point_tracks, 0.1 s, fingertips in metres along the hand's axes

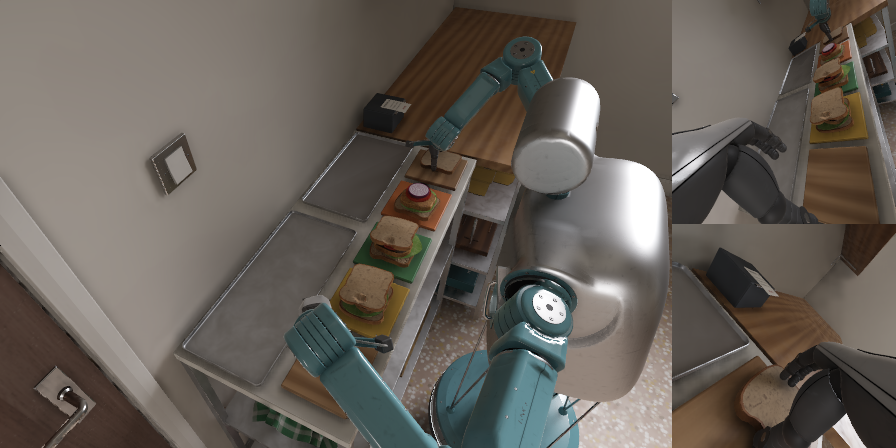R 311 -208 1349, 9 58 81, 28 -79 54, 70, tips 15 4 124, 21 89 126, 4 89 126. L -23 202 745, 4 70 72, 24 69 -68, 84, tips 15 3 124, 21 -96 125, 4 -96 125. Base. Camera 864, -4 -70 -71
0: (438.9, 127.0, 1.252)
1: (432.6, 166.8, 1.325)
2: (436.9, 146.3, 1.373)
3 thumb: (0.015, 0.004, 0.124)
4 index: (0.021, 0.089, 0.126)
5 middle: (0.004, 0.089, 0.126)
10: (316.9, 300.9, 0.659)
11: (328.9, 368.3, 0.709)
12: (315.5, 315.5, 0.780)
13 thumb: (0.015, 0.003, 0.124)
14 index: (0.021, -0.096, 0.125)
15 middle: (0.004, -0.096, 0.125)
base: (0.000, 0.000, 0.000)

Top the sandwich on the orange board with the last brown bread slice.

0: (441.3, 124.2, 1.261)
1: (434.9, 163.8, 1.334)
2: (439.1, 143.4, 1.382)
3 thumb: (0.015, 0.005, 0.124)
5 middle: (0.004, 0.090, 0.126)
10: (317.0, 300.8, 0.659)
11: (328.9, 368.1, 0.709)
12: (315.5, 315.5, 0.780)
13 thumb: (0.015, 0.002, 0.124)
15 middle: (0.004, -0.097, 0.125)
